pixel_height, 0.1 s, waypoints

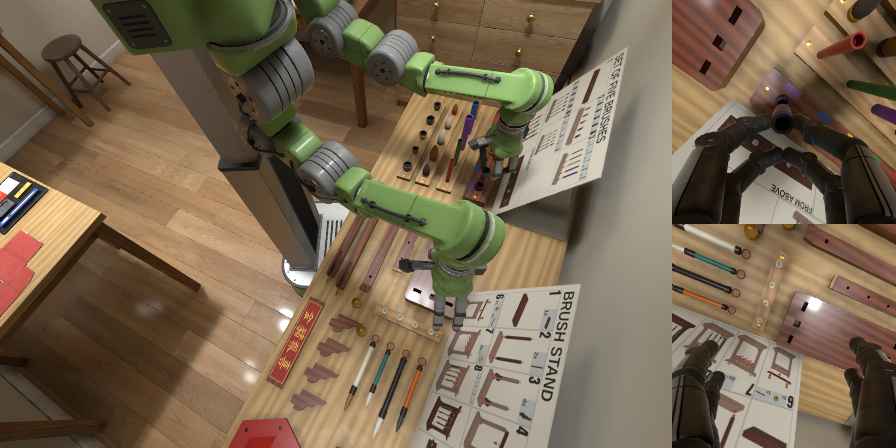R 118 688 210, 0 100 0, 7 0 100, 126, tips 18 -74 147, 18 74 147, -18 74 147, -18 -74 147. L 308 770 560, -1 100 1, -18 -1 98, 16, tips 19 14 147, 18 -18 147, -18 -7 143, -18 6 143. Base. Camera 866, -13 87 48, 99 15 0

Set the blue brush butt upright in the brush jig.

R442288178500500500500i500500500m500500500r500500500 L493164095500521500486t500490496i500516494m500505498r500496498 B500500501
